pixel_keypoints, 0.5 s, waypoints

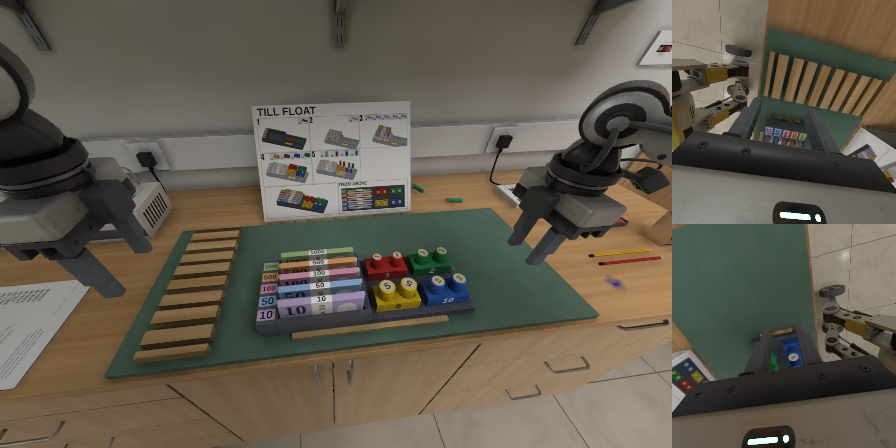R 314 40 400, 0 76 65, 12 64 -76, 33. L -267 52 309, 0 76 65, -12 -64 76, 60. Base. Camera 435, 0 -76 -65

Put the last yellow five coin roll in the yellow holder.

done
